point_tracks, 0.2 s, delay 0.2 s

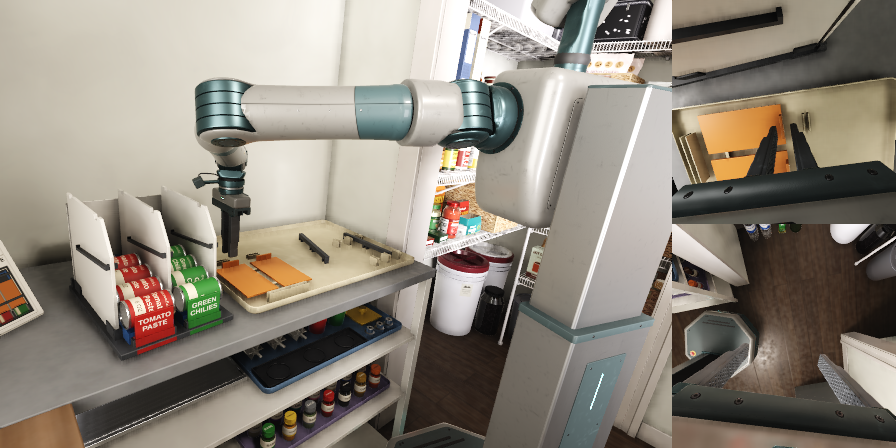R 799 29 1293, -10 95 29, 92 -3 40, 128. L -294 73 1048, -10 95 29, -67 -28 69, 25. Base. Camera 467, 10 -95 -29
0: (578.5, 197.2, 1.259)
1: (553.8, 232.1, 1.264)
2: (582.7, 230.6, 1.323)
10: (229.7, 207.7, 1.013)
11: (225.0, 246.8, 1.063)
12: (232.7, 252.1, 1.033)
base: (0.000, 0.000, 0.000)

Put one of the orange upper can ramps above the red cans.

0: (578.6, 197.2, 1.259)
1: (553.8, 232.1, 1.264)
2: (582.8, 230.6, 1.323)
10: (230.2, 214.4, 1.016)
11: (225.6, 253.0, 1.067)
12: (233.1, 258.5, 1.036)
